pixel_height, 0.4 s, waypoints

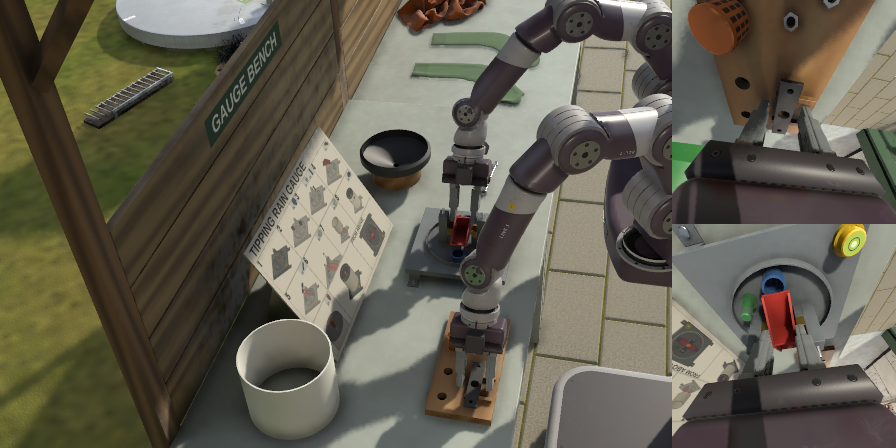R 148 1178 1407, -12 92 -38, 96 0 -29, 33. L 123 1239 1010, -10 94 -32, 96 0 -29, 42. Base. Camera 1274, -7 64 77, 99 11 0

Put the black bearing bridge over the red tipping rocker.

R463215095501499500515 L474379035500500500470 B500500500
